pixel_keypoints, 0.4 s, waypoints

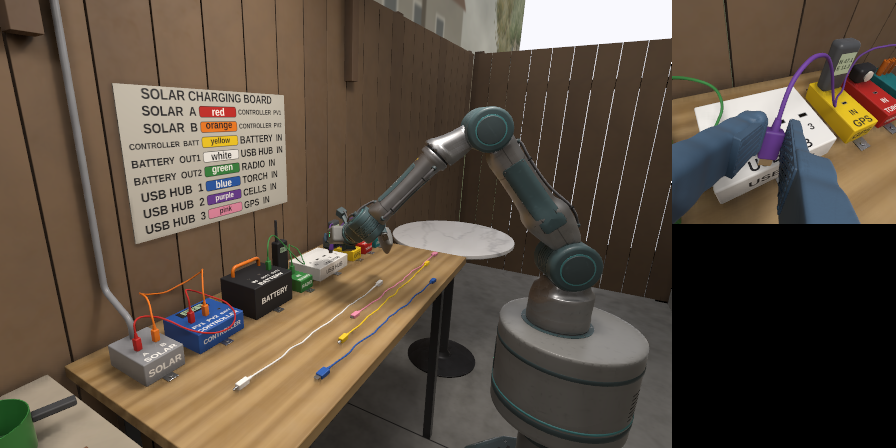R -8 63 1252, -37 24 90, 93 2 37, 16. Base. Camera 513, 0 -96 -27

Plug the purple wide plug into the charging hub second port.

R515519550491513539496512537 B500500500
